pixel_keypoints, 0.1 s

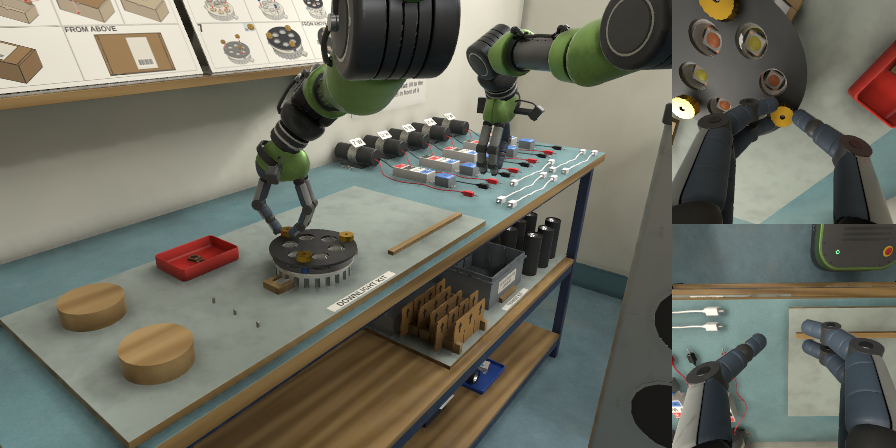R 326 -123 1080, 0 93 37, -59 30 -75, 36, tips 0 -27 146, 12 26 147, -12 26 147. L -86 4 912, 2 93 37, -98 -5 20, 15, tips 0 17 145, 12 -14 146, -12 -16 146. Base. Camera 425, 0 -93 -38

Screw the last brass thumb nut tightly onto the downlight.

R663322500662405502650415498t500499500i500500500m500500500 L447401501446498505454503498t500492497i500505498m500507497 B500500500
